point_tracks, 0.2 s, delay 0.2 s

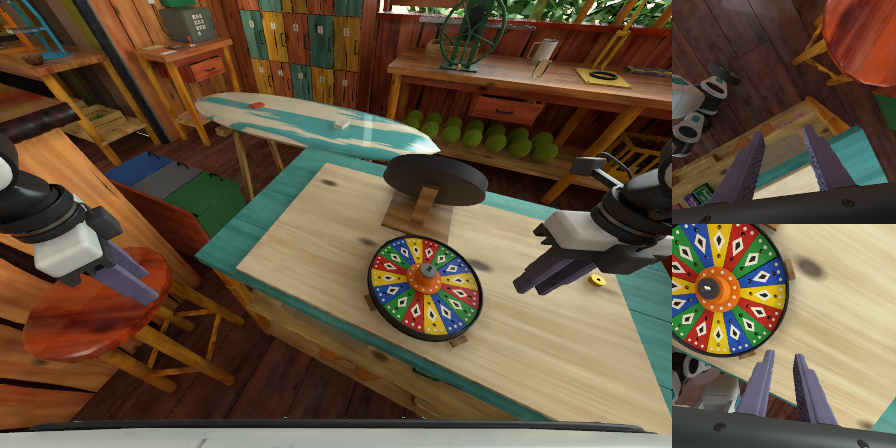R 351 110 401, 0 66 75, 100 7 -6, 25. L -348 109 402, 0 66 75, -70 -54 47, 50. Base. Head 0 49. Camera 557, 0 -66 -75
0: (588.6, 245.6, 0.310)
1: (518.3, 283.5, 0.402)
2: (544.4, 285.6, 0.400)
10: (84.8, 244.4, 0.312)
11: (135.6, 271.1, 0.418)
12: (146.8, 297.4, 0.385)
base: (0.000, 0.000, 0.000)
head: (0.002, 0.851)

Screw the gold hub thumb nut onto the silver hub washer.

0: (609.9, 243.3, 0.333)
1: (535.9, 282.6, 0.420)
2: (565.9, 279.1, 0.425)
